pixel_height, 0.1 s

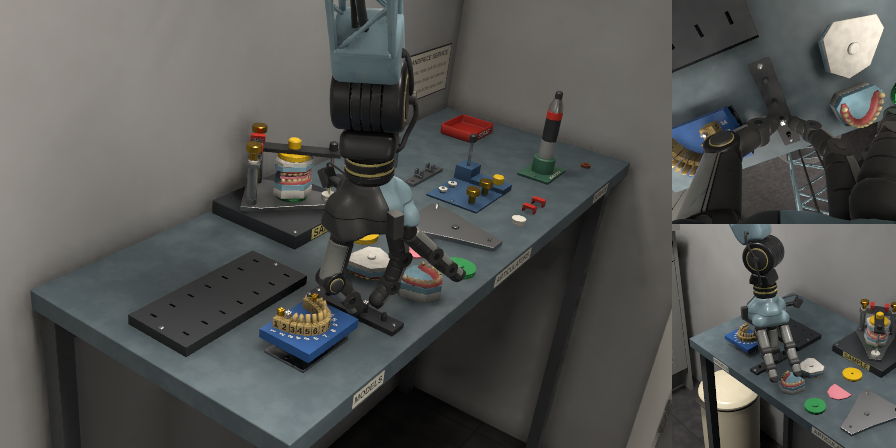R 92 557 902, 10 99 6, 85 -11 52, 11, tips 0 -19 176, 30 125 157, 0 15 178, -30 123 159. Camera 589, 4 45 89, 100 -9 0

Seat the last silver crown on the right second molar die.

R366295032500500500497t500499500i500500501m500495500r500502498
